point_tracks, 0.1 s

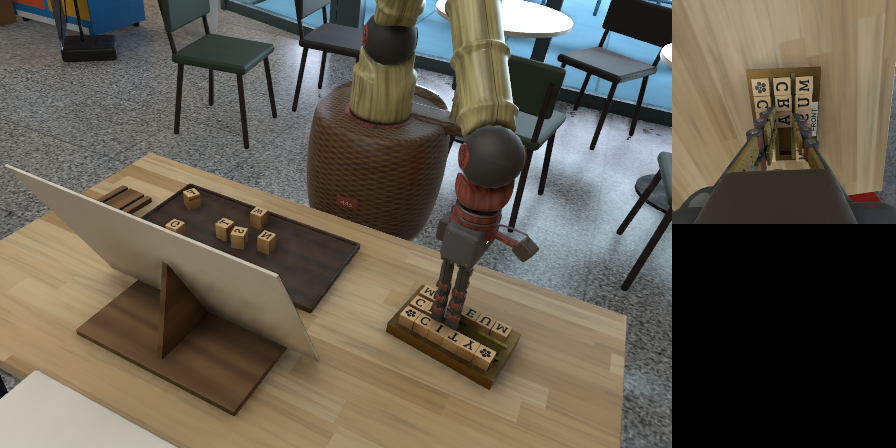R 186 135 868, -7 81 59, 58 -45 68, 25. Base. Camera 668, 7 -81 -59
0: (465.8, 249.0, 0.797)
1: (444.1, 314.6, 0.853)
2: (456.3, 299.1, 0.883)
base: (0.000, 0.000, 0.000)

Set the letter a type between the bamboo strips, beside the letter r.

0: (465.7, 249.4, 0.797)
1: (441.8, 317.8, 0.847)
2: (458.1, 296.9, 0.888)
